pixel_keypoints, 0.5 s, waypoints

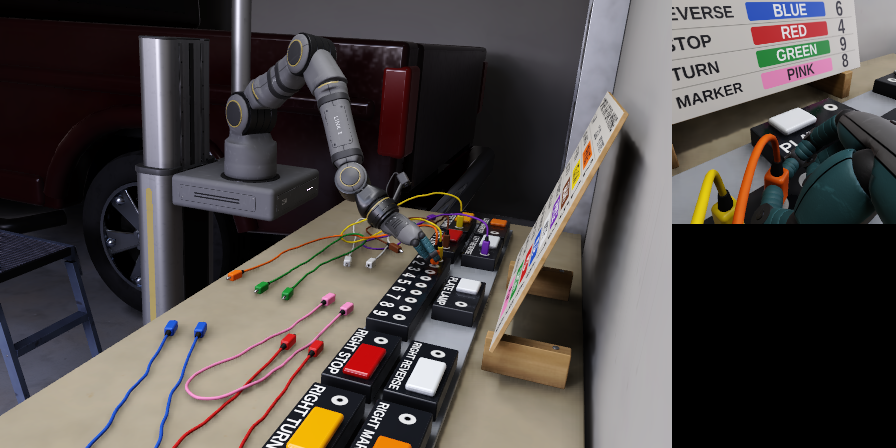R 186 65 1119, 66 68 31, 18 26 -95, 4, tips 17 27 90, 15 49 91, 6 38 53. Base. Camera 432, 6 -95 -29

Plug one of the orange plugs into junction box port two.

R557495504596558502599563507t500515492i503486492m500500500 B500500500
